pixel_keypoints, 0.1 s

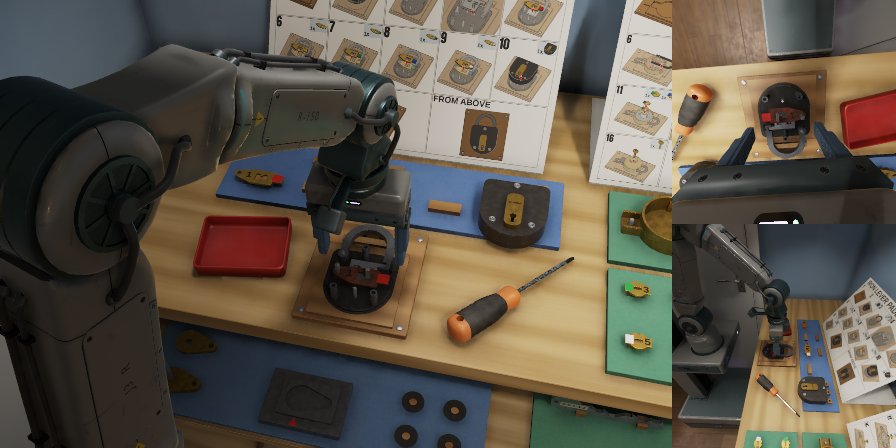R 31 29 864, 6 66 75, -97 -14 21, 84. Camera 1584, -6 -66 -75

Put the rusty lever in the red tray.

R520443496565556496483537496
